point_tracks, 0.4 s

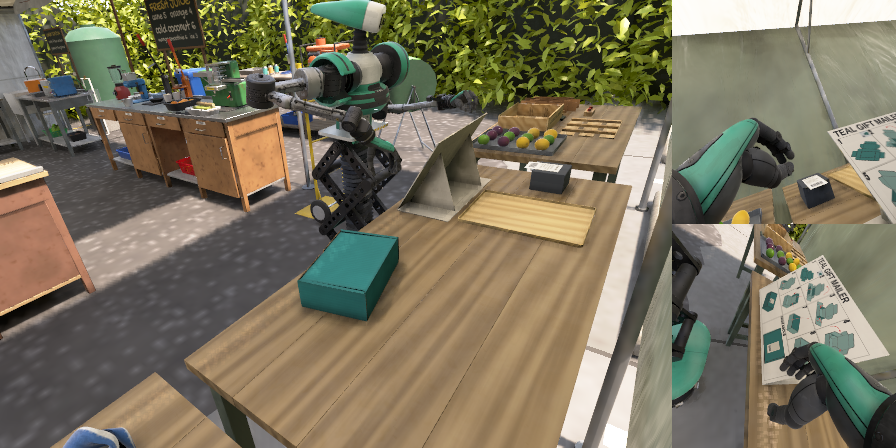R 159 -182 1322, 9 89 46, 93 -24 29, 51, tips 15 14 124, 21 80 125, 4 80 125, -13 81 122, -27 83 109. L 576 -491 1645, 24 79 -57, -36 62 70, 1, tips 15 -39 124, 24 -55 125, 6 -55 125, -10 -40 64, -21 -39 58. Base. Camera 618, -9 -88 -46
0: (380.0, 135.2, 1.267)
1: (372.0, 172.0, 1.312)
2: (390.5, 167.7, 1.332)
3: (0.015, 0.014, 0.124)
4: (0.021, 0.080, 0.125)
5: (0.004, 0.080, 0.125)
6: (-0.013, 0.081, 0.122)
7: (-0.027, 0.083, 0.109)
10: (458.3, 91.1, 1.713)
11: (468.7, 109.9, 1.652)
12: (471.7, 105.9, 1.637)
13: (0.015, -0.039, 0.124)
14: (0.024, -0.055, 0.125)
15: (0.006, -0.055, 0.125)
16: (-0.010, -0.040, 0.064)
17: (-0.021, -0.039, 0.058)
base: (0.000, 0.000, 0.000)

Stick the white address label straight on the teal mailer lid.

0: (379.8, 135.2, 1.267)
1: (371.8, 172.0, 1.312)
2: (390.5, 167.7, 1.332)
5: (0.004, 0.081, 0.125)
10: (464.5, 96.5, 1.688)
11: (473.9, 117.4, 1.634)
12: (479.3, 110.5, 1.609)
13: (0.015, -0.030, 0.124)
14: (0.024, -0.064, 0.125)
15: (0.006, -0.064, 0.125)
16: (-0.010, -0.040, 0.066)
17: (-0.021, -0.039, 0.059)
